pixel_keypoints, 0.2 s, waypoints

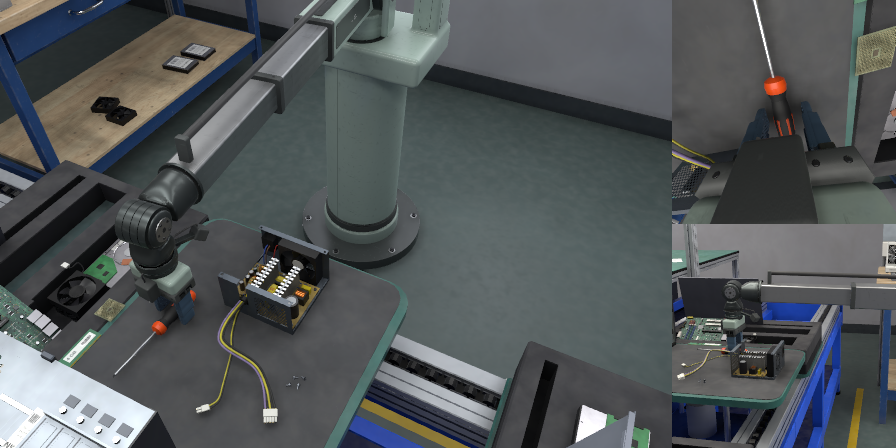R -292 152 993, 0 70 72, -86 -36 36, 48. Camera 855, -1 -70 -72

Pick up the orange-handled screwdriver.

R325563504
